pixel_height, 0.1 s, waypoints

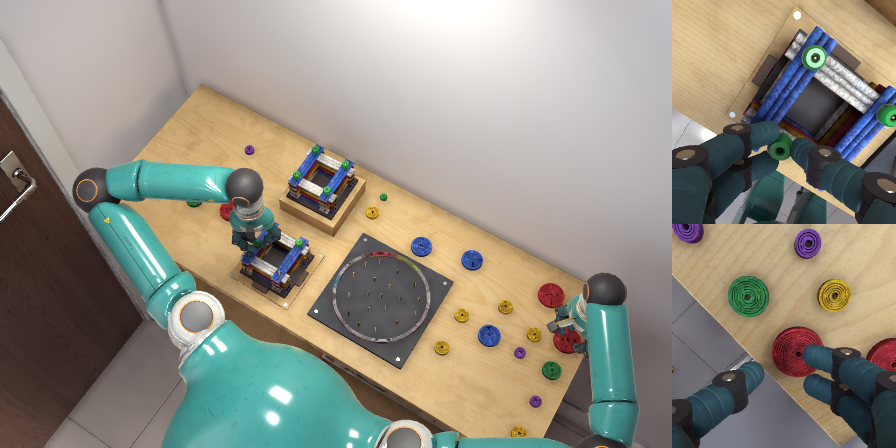R 458 1526 560, 0 100 1, -36 -1 93, 26, tips 0 -22 146, 12 21 146, -12 21 146. L -200 1483 763, 0 100 0, 100 0 0, 6, tips 0 12 145, 12 -11 147, -12 -11 146. Base. Camera 1612, -2 88 48, 100 2 0

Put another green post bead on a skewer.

R572336085500499500499t500500500i500500500m500499500 L265258136499527500494t500492497i500507498m500506498 B500499500
